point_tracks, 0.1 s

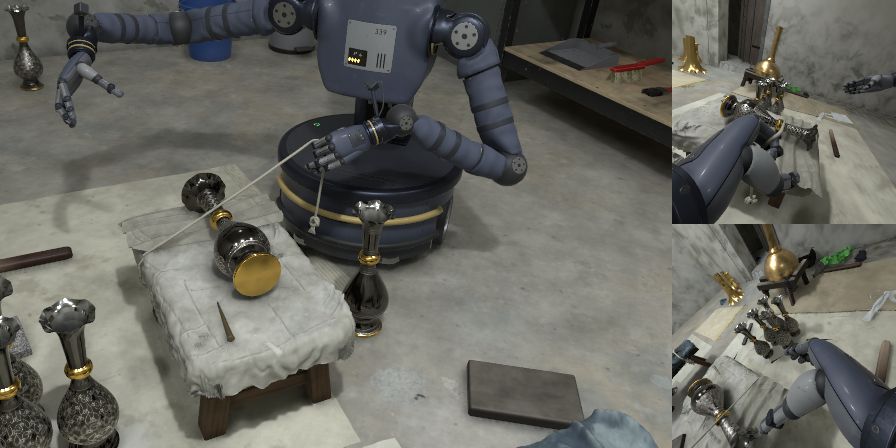R -530 -262 1429, 65 75 -11, -69 54 -48, 96, tips 15 -12 123, 21 106 124, 4 106 125, -13 107 122, -28 104 102. L -59 -166 1502, -80 28 54, 46 -29 84, 4, tips 15 -17 124, 20 -36 70, 5 -36 71, -12 -78 122, -27 -80 109. Camera 1056, 6 -85 -53
0: (60.9, 64.4, 1.442)
1: (116.7, 92.2, 1.457)
2: (70.7, 115.8, 1.401)
3: (0.015, -0.012, 0.123)
4: (0.021, 0.106, 0.124)
5: (0.004, 0.106, 0.125)
6: (-0.013, 0.107, 0.122)
7: (-0.028, 0.104, 0.102)
10: (351.4, 132.7, 1.438)
11: (312.0, 150.2, 1.512)
12: (306.8, 152.3, 1.492)
13: (0.015, -0.017, 0.124)
14: (0.020, -0.036, 0.070)
15: (0.005, -0.036, 0.071)
16: (-0.012, -0.078, 0.122)
17: (-0.027, -0.080, 0.109)

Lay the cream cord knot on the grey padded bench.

0: (60.9, 64.3, 1.442)
1: (116.7, 92.1, 1.457)
2: (70.7, 115.7, 1.401)
10: (351.8, 127.6, 1.429)
11: (311.8, 146.0, 1.502)
12: (306.7, 147.8, 1.481)
